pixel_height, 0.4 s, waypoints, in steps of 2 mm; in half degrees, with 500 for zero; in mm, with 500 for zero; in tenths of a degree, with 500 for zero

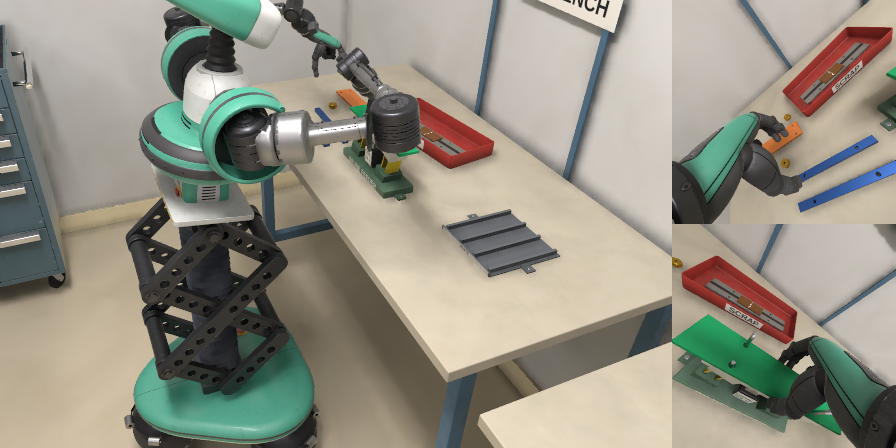R 145 752 1492, 1 100 1, 92 -1 40, 51, tips 15 11 124, 25 77 126, 6 77 126, -10 43 56, -22 42 51. L -4 727 1807, 0 100 0, -92 0 -39, 64, tips 15 -7 124, 24 -86 126, 6 -86 126, -10 -40 66, -21 -39 60. Base. Camera 1750, 1 58 81, 100 -2 0

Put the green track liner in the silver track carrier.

R383127498499500500486t501510499i499495499m500495498r500499500l500500500 L328074507500500500493t500494500i500505500m500506500r500500500l500500500 B500500500
